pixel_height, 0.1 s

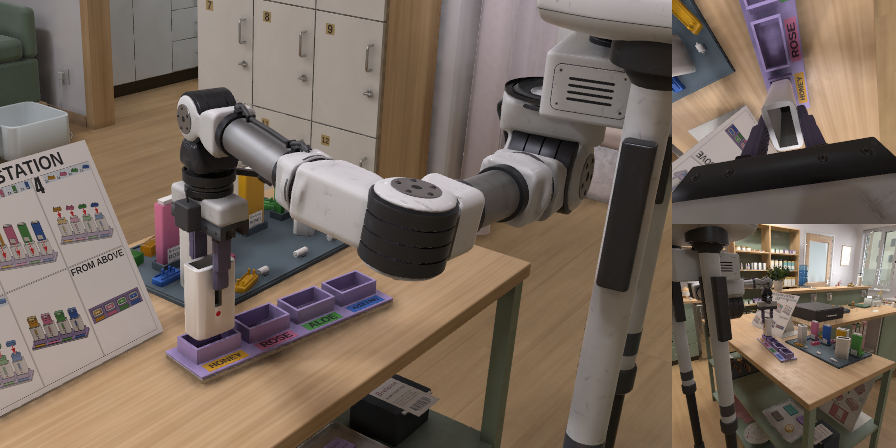R -145 570 1148, 0 100 0, 68 0 -73, 37. Base. Camera 702, 2 39 92, 100 -5 0

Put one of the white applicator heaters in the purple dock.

R208278124500500500490 B500500500
